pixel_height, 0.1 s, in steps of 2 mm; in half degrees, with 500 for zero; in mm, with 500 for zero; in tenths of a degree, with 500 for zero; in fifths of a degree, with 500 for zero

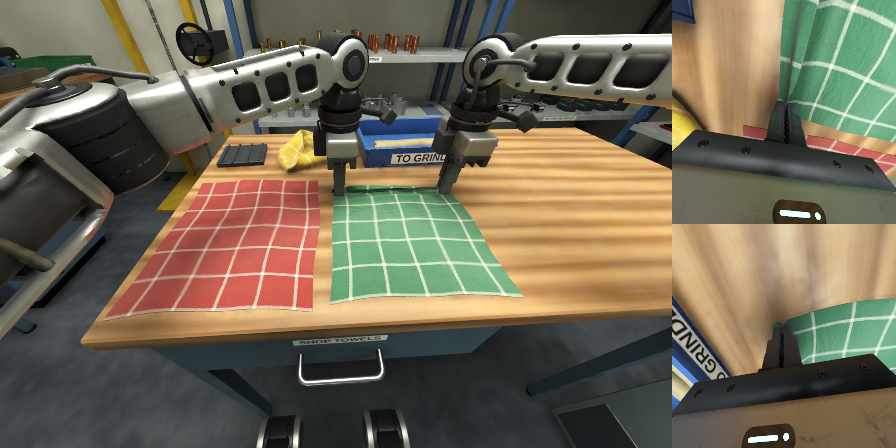R 221 256 387, 0 100 0, 6 0 -100, 2. L 6 256 380, 0 100 0, 6 0 -100, 3. Base. Head -3 43. Camera 1120, 0 68 73, 100 0 0

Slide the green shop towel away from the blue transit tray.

R445184435503500500498 L338185436503500500502 B500500500 E501500
